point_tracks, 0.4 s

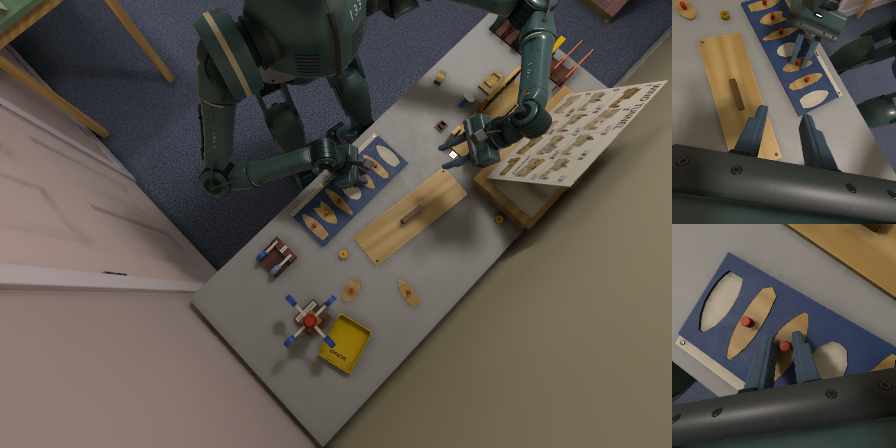R 80 -139 1108, 53 16 83, -2 98 -18, 20. L 272 -167 940, -62 23 75, -14 -97 18, 38. Base. Camera 1827, -1 -19 -98
0: (341.3, 163.1, 1.008)
1: (362.5, 168.7, 1.112)
2: (362.4, 181.9, 1.105)
10: (490.3, 136.0, 0.850)
11: (443.1, 144.6, 0.946)
12: (447.5, 166.6, 0.935)
base: (0.000, 0.000, 0.000)

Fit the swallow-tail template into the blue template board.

0: (343.0, 164.6, 0.977)
1: (365.0, 167.2, 1.082)
2: (364.7, 186.9, 1.072)
10: (490.3, 136.1, 0.850)
11: (443.1, 144.7, 0.946)
12: (447.6, 166.6, 0.935)
